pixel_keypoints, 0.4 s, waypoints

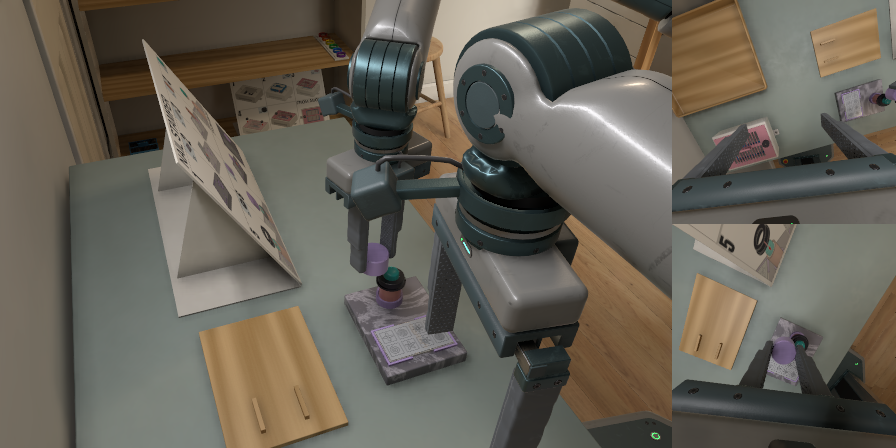R 51 41 800, -1 78 63, 81 -36 46, 40. L 106 129 473, 0 78 63, -19 -62 76, 128. Camera 658, 0 -78 -63

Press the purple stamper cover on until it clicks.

R561432528540550527570526523 L653578501600637500667861500
